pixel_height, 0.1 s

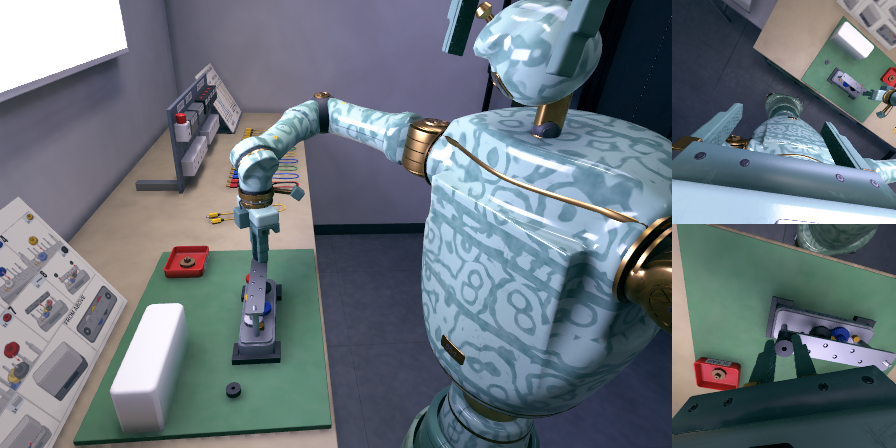R -144 495 761, 0 100 0, 53 0 -85, 23. L 143 36 383, -16 98 -8, -44 0 90, 110. Base. Camera 631, 2 48 88, 100 -4 0

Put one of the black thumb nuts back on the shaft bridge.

R258252134499555501490 L501048595 B500500500
